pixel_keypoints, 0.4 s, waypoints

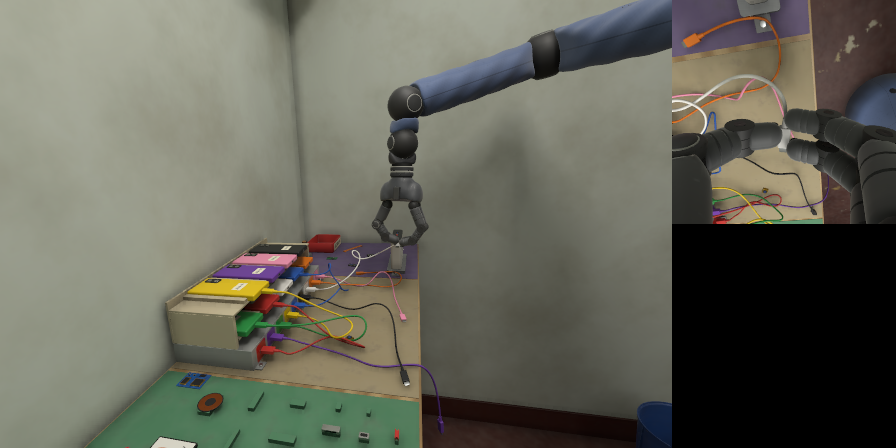R 170 53 886, -1 99 13, 90 6 -43, 2, tips 0 -13 159, 15 10 161, -15 14 161. Base. Camera 1200, -5 -97 -23

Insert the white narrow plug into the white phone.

R561464486556532484561532487t500515491i500487492m500486492 B500500500
